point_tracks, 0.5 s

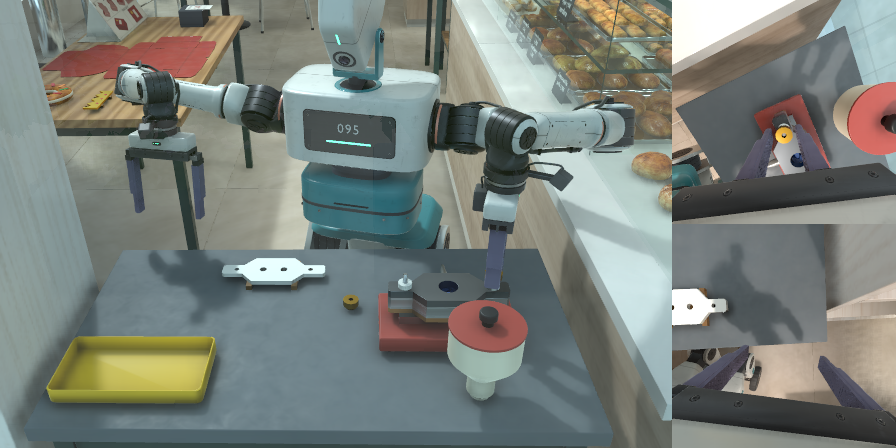R -354 -32 1402, -1 92 40, -97 -10 21, 128. L 269 82 1120, 3 86 52, -31 50 -81, 42. Base. Camera 788, -3 -85 -52
0: (162.9, 154.2, 1.354)
1: (200.8, 211.5, 1.386)
2: (136.9, 205.0, 1.418)
10: (500.4, 210.2, 1.058)
11: (491.1, 281.8, 1.095)
12: (495.2, 261.5, 1.145)
base: (0.000, 0.000, 0.000)

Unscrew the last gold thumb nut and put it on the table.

0: (163.0, 154.2, 1.354)
1: (200.9, 211.5, 1.386)
2: (136.9, 205.0, 1.418)
10: (500.7, 210.9, 1.058)
11: (483.1, 272.9, 1.118)
12: (503.5, 270.8, 1.122)
